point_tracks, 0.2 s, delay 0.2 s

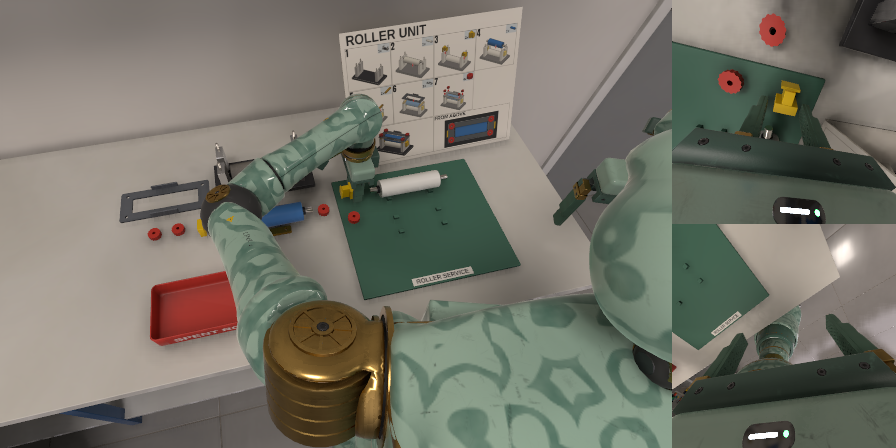R 424 -3 612, -1 53 85, 99 14 -8, 110. L 42 -82 867, 0 53 85, -22 -83 52, 44. Base. Camera 1584, 0 -53 -85
0: (651.1, 173.2, 0.510)
1: (556.3, 215.3, 0.617)
2: (640.1, 226.5, 0.607)
10: (356.0, 150.6, 0.765)
11: (350.0, 176.3, 0.883)
12: (357.0, 198.2, 0.850)
base: (0.000, 0.000, 0.000)

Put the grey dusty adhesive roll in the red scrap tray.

0: (651.0, 173.2, 0.510)
1: (556.2, 215.3, 0.617)
2: (640.1, 226.5, 0.607)
10: (347.8, 125.2, 0.713)
11: (342.6, 156.0, 0.831)
12: (349.7, 178.5, 0.798)
